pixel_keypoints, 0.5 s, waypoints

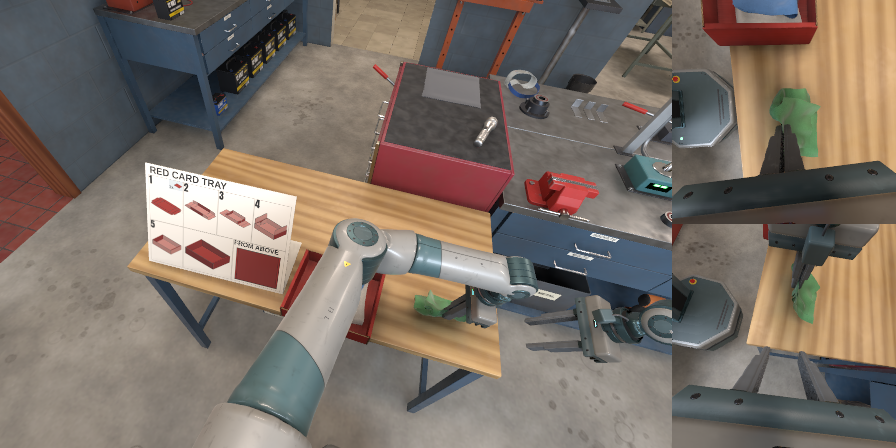R 494 276 781, -47 37 80, 26 -81 53, 52. L 305 243 845, -23 52 82, 21 -80 56, 3. Base. Camera 1650, 8 -62 -78

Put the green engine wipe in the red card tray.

R747655500 L620532480595552488594567484 B500500500
